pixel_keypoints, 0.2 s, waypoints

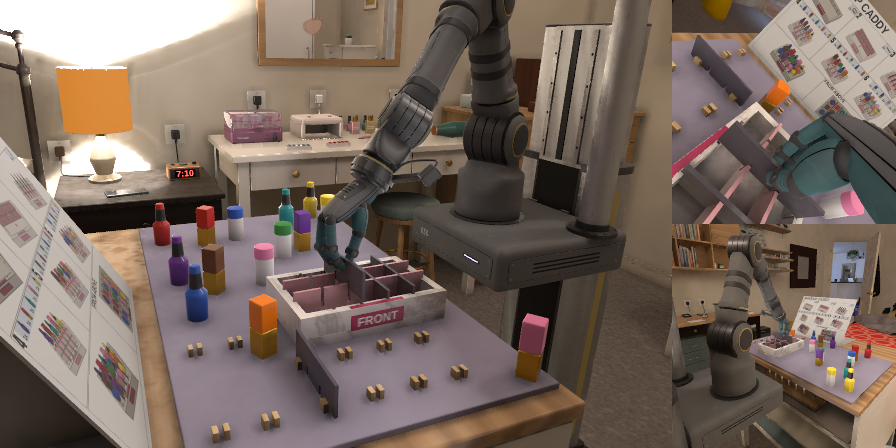R 10 53 750, 1 97 26, -89 12 -44, 0, tips 12 33 104, 18 45 104, 4 45 104. Base. Camera 377, 2 -95 -32

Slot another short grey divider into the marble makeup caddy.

R504432501511556500498559500t500512495i500494497m500494497 B500500500
